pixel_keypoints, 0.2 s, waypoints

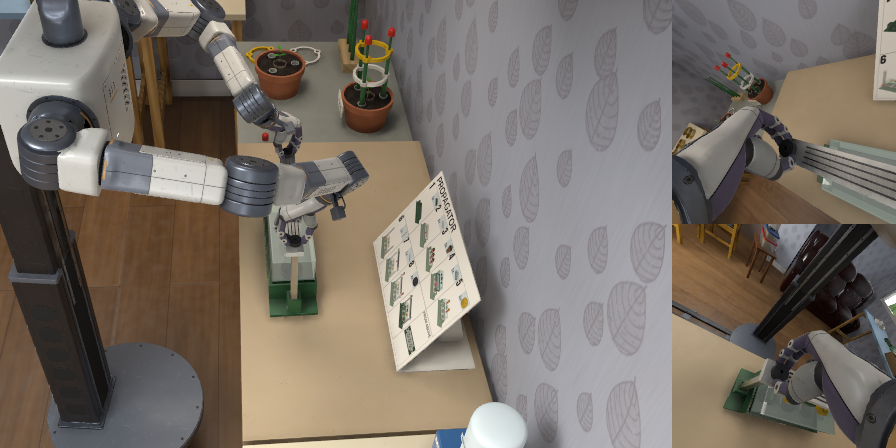R -91 34 1735, -6 71 70, -100 -5 -4, 21, tips 15 29 124, 24 66 125, 6 65 125, -9 40 63, -21 39 57. L -127 -187 1952, -7 71 71, -64 51 -57, 22, tips 16 -29 124, 24 -66 125, 6 -66 125, -10 -40 63, -21 -40 57. Camera 2295, 7 -70 -71

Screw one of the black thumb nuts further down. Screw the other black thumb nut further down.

R461463500464523497454518502t503518494i499489497m500492497r500500498l501501498 L451334500444392504454389496t500481494i499512497m500510497r500500498l501500499
